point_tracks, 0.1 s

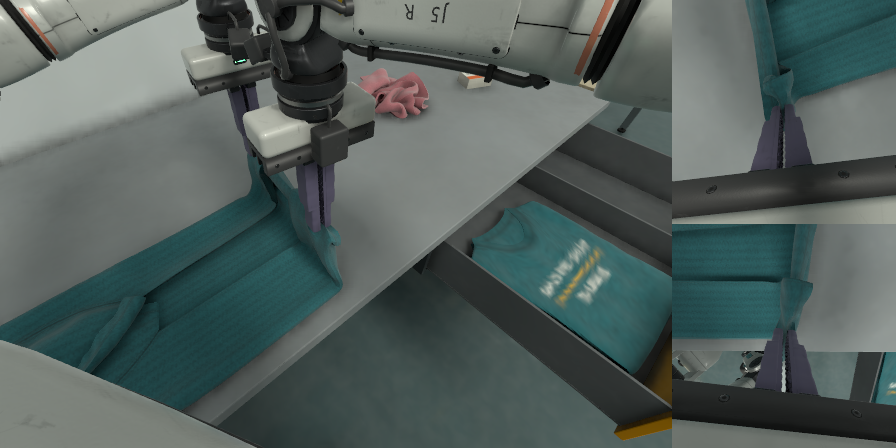R -24 -8 448, 0 66 75, 85 -40 35, 5. L -143 -136 573, 0 66 75, -85 40 -35, 4. Base. Head 20 49. Camera 620, 0 -66 -75
0: (312.6, 142.6, 0.358)
1: (309.1, 220.9, 0.443)
2: (325.0, 213.6, 0.452)
10: (237.7, 76.1, 0.482)
11: (246.5, 146.8, 0.569)
12: (259.5, 142.4, 0.577)
base: (0.000, 0.000, 0.000)
head: (0.350, 0.852)

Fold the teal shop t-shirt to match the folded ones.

0: (310.2, 142.6, 0.356)
1: (307.7, 220.9, 0.442)
2: (323.3, 213.7, 0.451)
10: (235.5, 75.4, 0.481)
11: (245.1, 146.2, 0.568)
12: (257.9, 141.9, 0.576)
base: (-0.016, 0.000, 0.071)
